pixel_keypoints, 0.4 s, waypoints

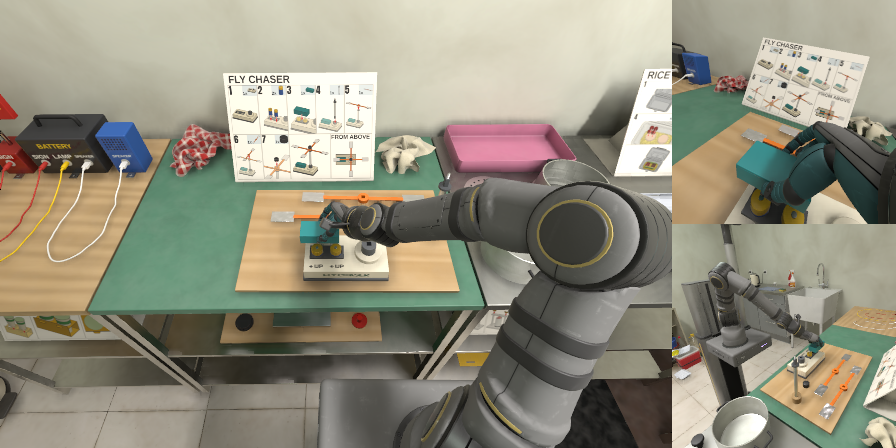R -35 13 747, -56 52 64, 1 -77 63, 25, tips 12 14 104, 12 65 105, 6 37 53. Base. Head 1 50. Camera 698, 0 -64 -77

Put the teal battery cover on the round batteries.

R523476488490528495490513483t501520496i502480496m500500500 B500500500 E500500
